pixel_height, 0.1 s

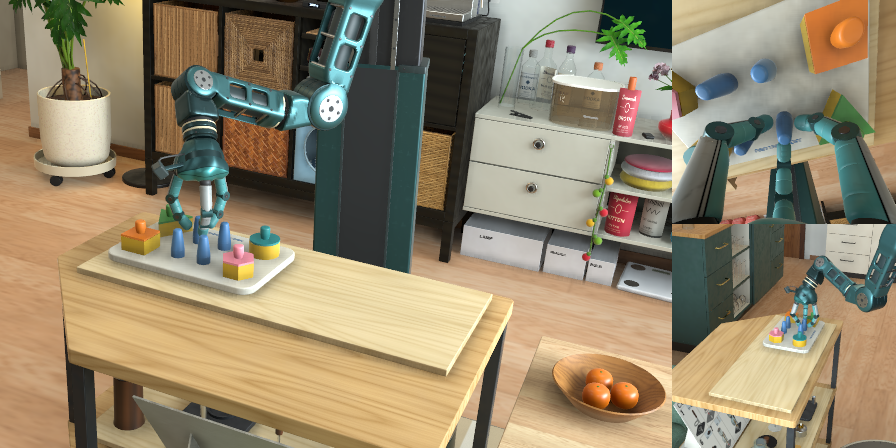R -206 583 1397, 0 100 0, -33 0 94, 30, tips 0 -24 152, 20 12 152, -20 12 152. Base. Camera 647, 3 38 93, 100 -7 0

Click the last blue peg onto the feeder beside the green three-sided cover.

R199210088500501500524t500486500i512507500m488507500 B500500500
